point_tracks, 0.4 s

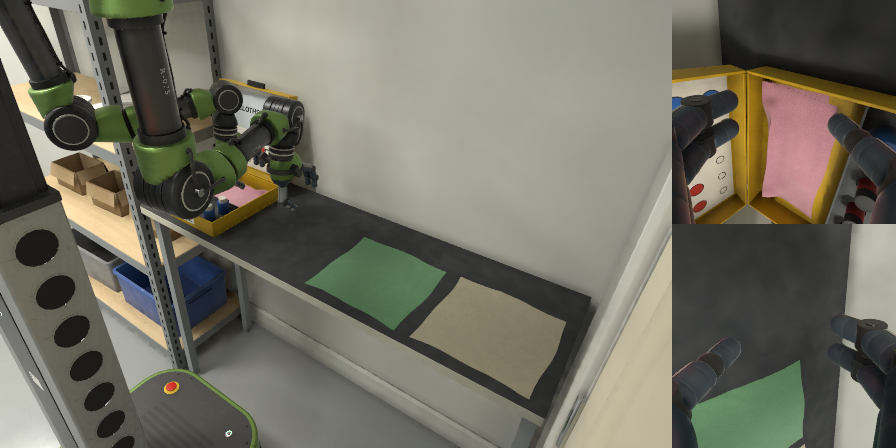R -89 -78 1185, 29 50 81, 51 -80 31, 66, tips 0 -42 146, 12 42 147, -12 40 146. L -243 -143 1281, 29 50 81, -52 80 -31, 66, tips 0 42 145, 12 -41 147, -12 -41 147. Base. Camera 718, 2 -84 -54
0: (283.0, 165.0, 1.088)
1: (291.9, 205.9, 1.172)
2: (309.5, 180.3, 1.199)
3: (0.000, -0.042, 0.146)
4: (0.012, 0.042, 0.147)
5: (-0.012, 0.040, 0.146)
10: (228.1, 144.6, 1.183)
11: (239.8, 183.9, 1.267)
12: (257.4, 160.4, 1.294)
13: (0.000, 0.042, 0.145)
14: (0.012, -0.041, 0.147)
15: (-0.012, -0.041, 0.147)
base: (0.000, 0.000, 0.000)

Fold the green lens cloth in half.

0: (284.0, 165.6, 1.087)
1: (292.6, 206.4, 1.171)
2: (310.4, 180.8, 1.198)
4: (0.012, 0.041, 0.147)
10: (229.0, 144.9, 1.181)
11: (240.5, 184.1, 1.266)
12: (258.2, 160.6, 1.292)
base: (-0.006, -0.093, 0.000)
